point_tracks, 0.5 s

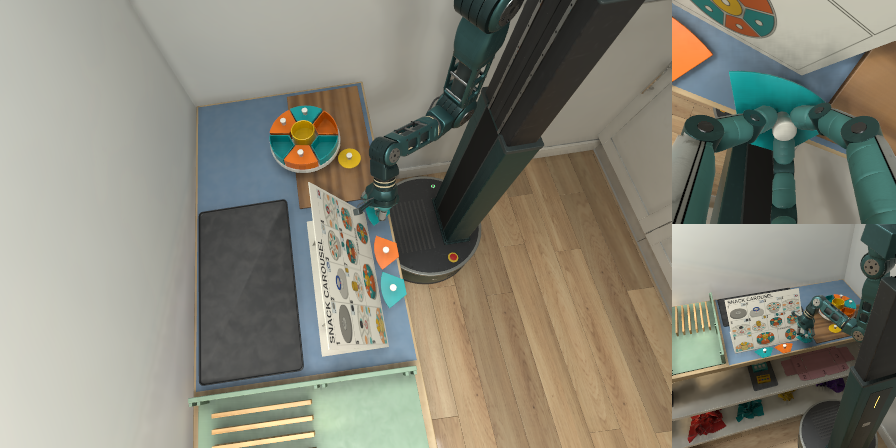R 127 -54 1146, -3 27 96, -14 -95 26, 15, tips 0 -15 152, 13 8 152, -14 8 152. Base. Camera 1117, -6 -37 -93
0: (382.0, 191.9, 1.031)
1: (377.0, 210.8, 1.142)
2: (375.1, 200.3, 1.151)
3: (0.000, -0.015, 0.152)
4: (0.013, 0.008, 0.152)
5: (-0.014, 0.008, 0.152)
base: (0.000, 0.000, 0.000)

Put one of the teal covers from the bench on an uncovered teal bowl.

0: (361.1, 156.5, 1.002)
1: (353.9, 177.3, 1.114)
2: (352.7, 171.2, 1.119)
3: (0.000, -0.007, 0.148)
4: (0.002, 0.001, 0.146)
5: (-0.004, 0.002, 0.147)
